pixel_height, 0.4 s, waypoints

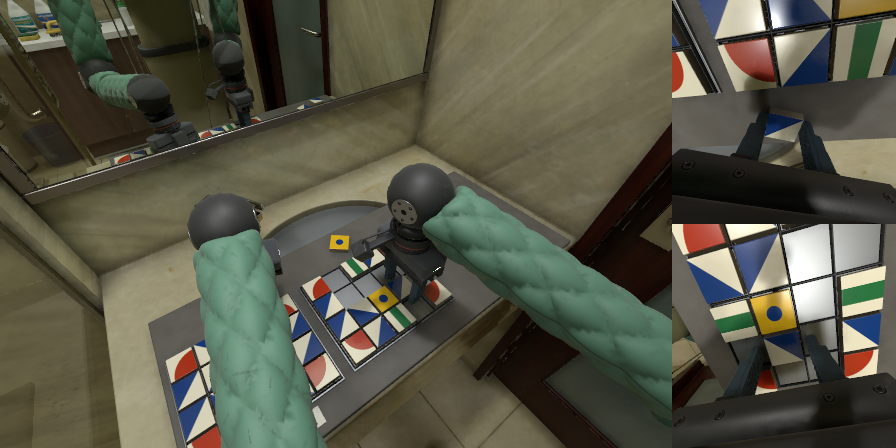R 108 474 319, 1 100 0, -55 1 83, 54. L -163 478 328, -5 97 23, -97 0 -22, 39. Camera 510, -2 70 71, 100 3 0

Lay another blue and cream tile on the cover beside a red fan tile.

R410272061500500500500 L261274057500498500496
